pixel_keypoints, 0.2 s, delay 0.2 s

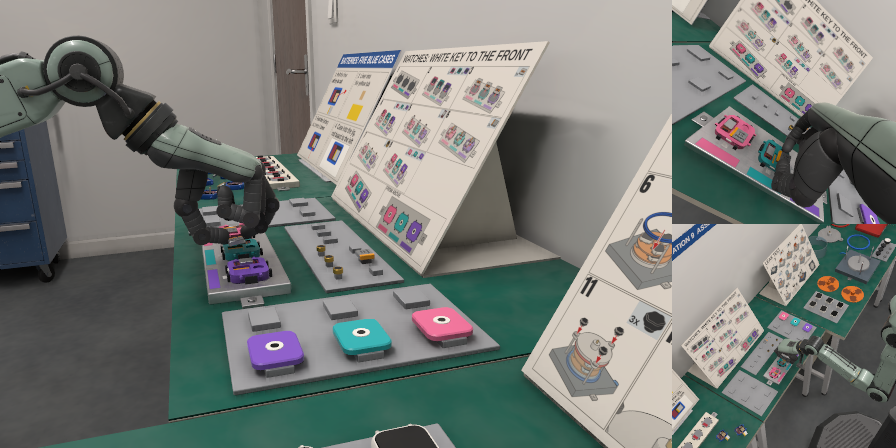R -125 24 700, 13 94 30, 96 -20 19, 5, tips 22 38 129, 24 71 131, 8 54 76, -13 52 67. Camera 1050, -3 -96 -28

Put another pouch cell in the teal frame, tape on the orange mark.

R386396502395535503410531502t501508497i501493497m500499501r500499500
